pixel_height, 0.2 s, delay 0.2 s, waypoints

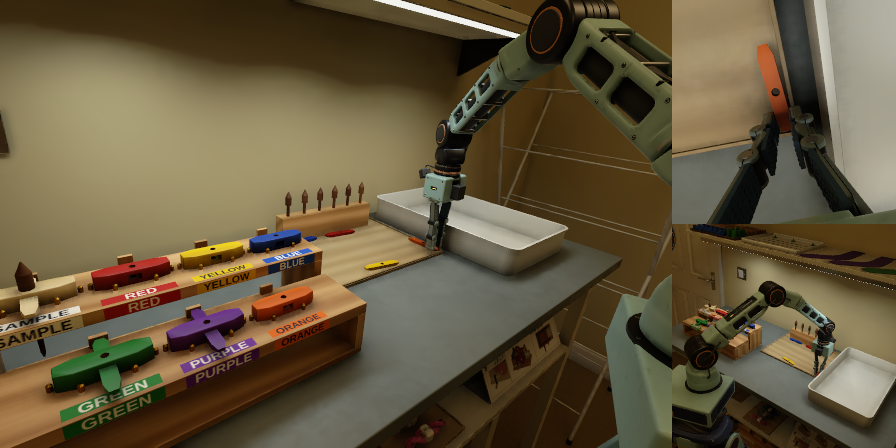R 291 377 907, 0 100 0, 75 0 66, 15. Base. Camera 409, 3 36 93, 100 -7 0

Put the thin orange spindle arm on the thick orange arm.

R432237063500499500485 B500500500
